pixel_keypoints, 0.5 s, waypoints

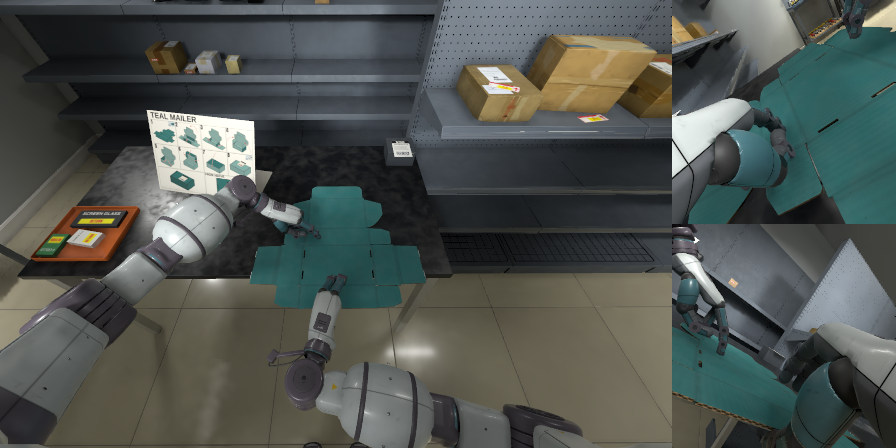R -5 206 746, 24 -8 97, 23 -96 -14, 63, tips 21 16 153, 30 99 155, 6 99 154. L -142 38 921, 17 60 78, -98 13 11, 0, tips 44 -95 117, 40 -138 149, 7 -50 80. Base. Head 0 52. Camera 1474, 0 -62 -78

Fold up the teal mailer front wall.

R485570406494576419500537427t500502500i500500500 L450485503457516503463516503t500500500i499504502m500500500 B500500500
